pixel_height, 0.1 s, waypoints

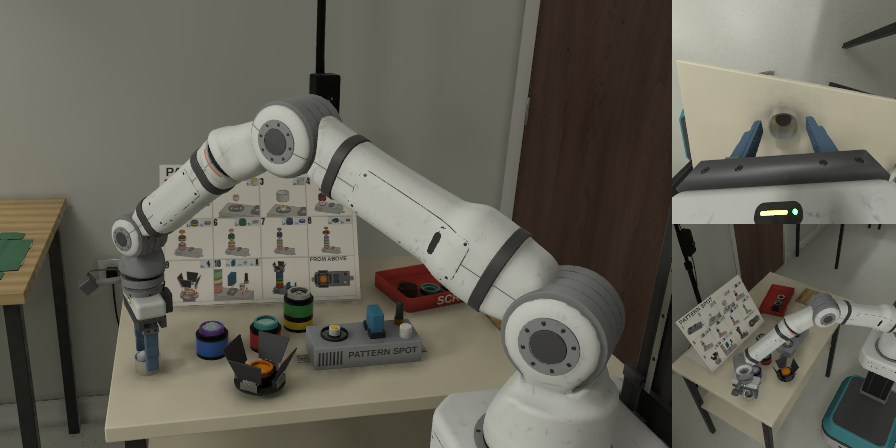R -304 634 1058, 0 100 0, -47 0 88, 62. Base. Camera 666, 1 34 94, 100 -4 0

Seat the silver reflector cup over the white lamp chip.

R146358020500500500500 B500500500
